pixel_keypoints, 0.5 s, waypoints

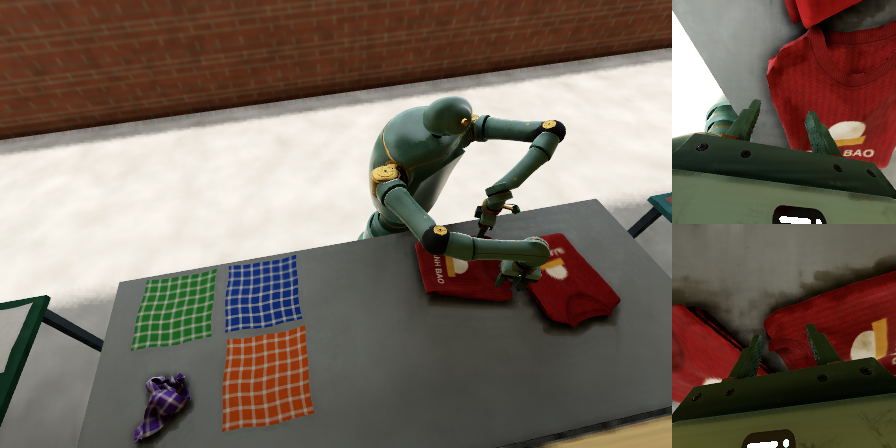R 602 213 1143, 4 63 78, -97 -15 17, 60. L 574 22 1301, 4 62 79, -36 74 -56, 63. Base. Camera 1955, -4 -62 -78

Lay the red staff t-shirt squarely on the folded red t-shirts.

R684565491682591500657594484 L651476505643519501640491508 B500499500
